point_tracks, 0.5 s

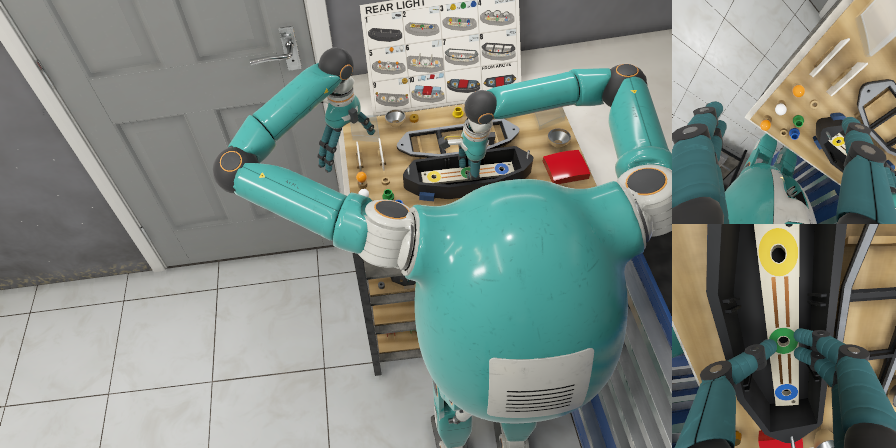R 331 -136 1533, 7 50 87, -9 -86 50, 18, tips 0 -17 144, 12 19 146, -12 19 146. L 29 -182 1450, 12 62 78, 73 -59 35, 126, tips 0 76 146, 12 -74 147, -12 -74 147. Base. Camera 2099, -12 -60 -79
0: (473.8, 138.6, 1.429)
1: (469.4, 174.6, 1.523)
2: (466.4, 162.0, 1.543)
3: (0.000, -0.017, 0.144)
4: (0.012, 0.019, 0.146)
5: (-0.012, 0.019, 0.146)
10: (341.5, 106.8, 1.357)
11: (369.2, 129.1, 1.476)
12: (324.4, 162.8, 1.425)
13: (0.000, 0.076, 0.146)
14: (0.012, -0.074, 0.147)
15: (-0.012, -0.074, 0.147)
base: (0.000, 0.000, 0.000)

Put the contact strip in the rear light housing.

0: (473.6, 137.2, 1.429)
1: (469.9, 176.0, 1.519)
2: (465.9, 158.7, 1.546)
3: (0.000, -0.027, 0.146)
4: (0.012, 0.027, 0.146)
5: (-0.012, 0.026, 0.147)
10: (341.5, 106.7, 1.357)
11: (369.2, 129.0, 1.476)
12: (324.4, 162.7, 1.425)
13: (0.000, 0.075, 0.146)
